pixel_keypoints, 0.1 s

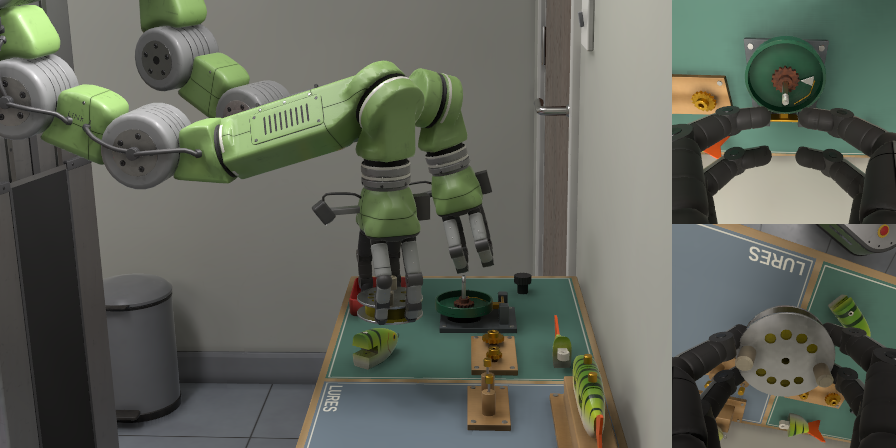R 66 97 1368, 4 96 27, -19 -26 95, 58, tips 19 -36 146, 18 38 147, -18 39 147, -18 -37 146. L 205 61 1592, 28 93 23, 11 -27 96, 20, tips 19 18 131, 18 -18 131, -18 -18 131, -18 18 130. Base. Camera 1359, -4 -96 -27

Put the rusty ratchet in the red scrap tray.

R550475501558626506547602496t499511499i501482497m501480496r501517497 L618446500639554501639569499t500500500i500500500m500500500r500500500 B500500500
